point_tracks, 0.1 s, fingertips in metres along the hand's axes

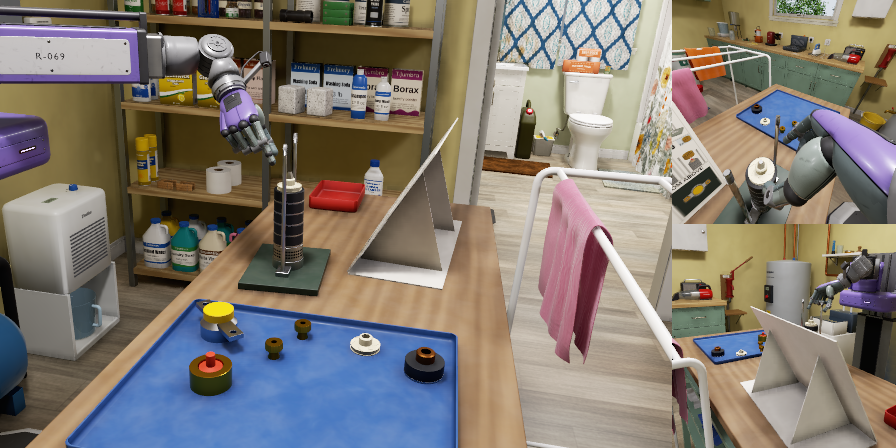R -121 -130 1110, 49 81 32, 4 35 -94, 37, tips 15 9 122, 16 86 123, 6 36 87, -9 32 78, -19 32 71. Base. Camera 503, 5 -94 -34
0: (235.7, 97.0, 1.071)
1: (271.3, 150.0, 1.137)
2: (269.4, 157.3, 1.083)
3 thumb: (0.015, 0.009, 0.122)
4 index: (0.016, 0.086, 0.123)
5 middle: (0.006, 0.036, 0.087)
6 ring: (-0.009, 0.032, 0.078)
7 little: (-0.019, 0.032, 0.071)
base: (0.000, 0.000, 0.000)

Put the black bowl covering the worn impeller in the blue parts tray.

0: (236.8, 102.0, 1.074)
1: (272.2, 154.5, 1.139)
2: (270.4, 162.1, 1.085)
6 ring: (-0.008, 0.031, 0.077)
7 little: (-0.018, 0.032, 0.071)
